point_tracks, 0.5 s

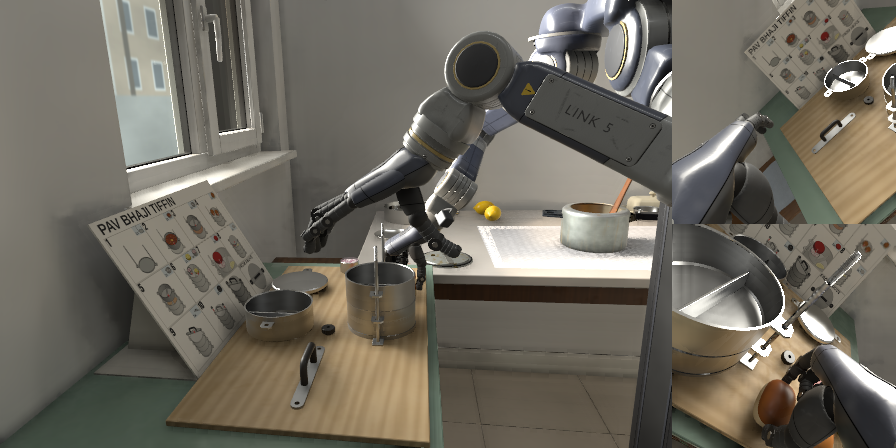R 144 132 1024, 5 97 25, -99 1 17, 34, tips 15 11 124, 15 77 125, 6 44 66, -9 40 59, -21 40 54. L 57 40 569, 5 97 25, 94 4 -34, 96, tips 15 36 106, 21 -130 107, 4 -131 108, -13 -131 104, -31 -125 83. Base. Camera 429, -5 -97 -25
0: (399.9, 230.4, 0.994)
1: (413.3, 283.2, 1.020)
2: (388.2, 282.8, 1.029)
3: (0.015, 0.011, 0.124)
4: (0.015, 0.077, 0.125)
5: (0.006, 0.044, 0.066)
6: (-0.009, 0.040, 0.059)
7: (-0.021, 0.040, 0.054)
10: (379.6, 157.5, 0.538)
11: (429.7, 259.6, 0.549)
12: (336.9, 253.0, 0.588)
13: (0.015, 0.036, 0.106)
14: (0.021, -0.130, 0.107)
15: (0.004, -0.131, 0.108)
16: (-0.013, -0.131, 0.104)
17: (-0.031, -0.125, 0.083)
base: (0.000, 0.000, 0.000)

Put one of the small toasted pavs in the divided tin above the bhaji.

0: (399.0, 184.8, 0.970)
1: (409.3, 240.1, 0.996)
2: (390.4, 240.1, 1.003)
3: (0.016, 0.026, 0.123)
4: (0.016, 0.062, 0.123)
5: (0.006, 0.045, 0.062)
6: (-0.010, 0.042, 0.056)
7: (-0.021, 0.041, 0.052)
10: (379.7, 157.5, 0.538)
11: (429.8, 259.6, 0.549)
12: (337.0, 253.0, 0.588)
14: (0.021, -0.130, 0.106)
15: (0.004, -0.130, 0.108)
16: (-0.013, -0.130, 0.105)
17: (-0.030, -0.126, 0.083)
